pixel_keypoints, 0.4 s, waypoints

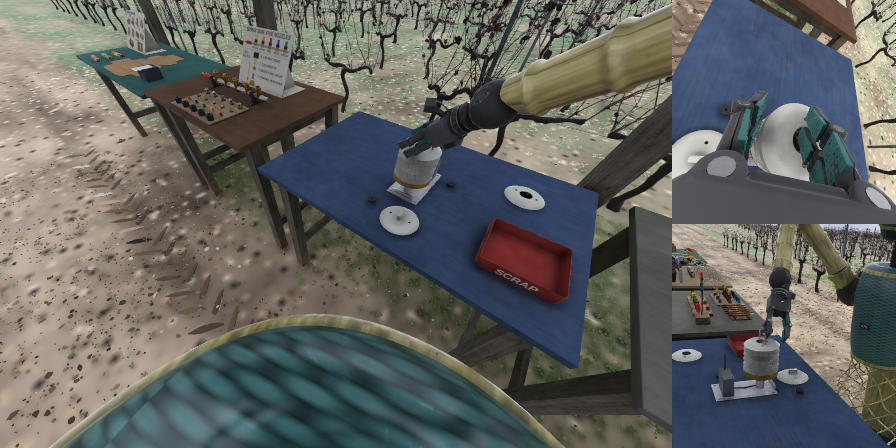R 226 -238 652, -36 -3 93, 71 -66 26, 52. Base. Camera 557, 0 -65 -76

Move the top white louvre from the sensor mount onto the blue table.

R608361523 B500500500
